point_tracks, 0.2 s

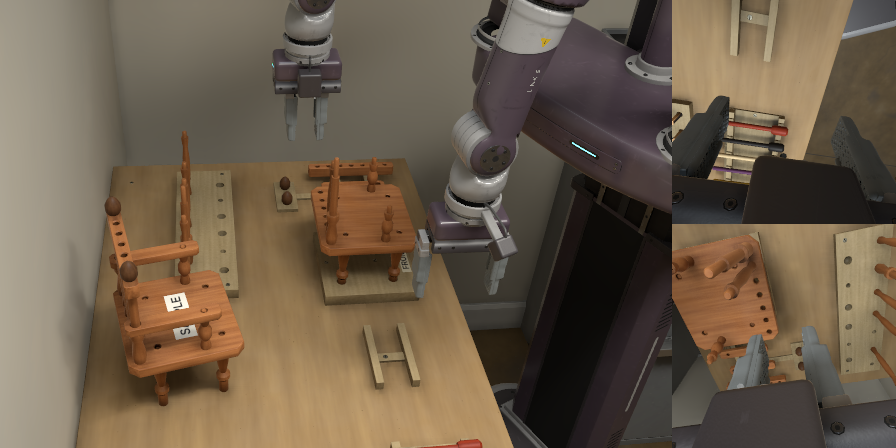R -47 -143 1224, -5 79 61, -99 5 -14, 31. L 161 80 1095, -7 79 61, 99 -3 14, 90. Base. Camera 925, 6 -79 -61
0: (306.1, 55.5, 1.150)
1: (320.8, 127.7, 1.227)
2: (287.0, 128.8, 1.220)
10: (468.8, 211.3, 1.021)
11: (493.2, 280.6, 1.103)
12: (414.4, 283.8, 1.087)
base: (0.000, 0.000, 0.000)

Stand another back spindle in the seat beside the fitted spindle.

0: (277.9, 56.0, 1.193)
1: (293.4, 125.7, 1.270)
2: (260.5, 126.6, 1.263)
10: (468.5, 211.0, 1.022)
11: (493.0, 280.3, 1.103)
12: (414.2, 283.5, 1.087)
base: (0.000, 0.000, 0.001)
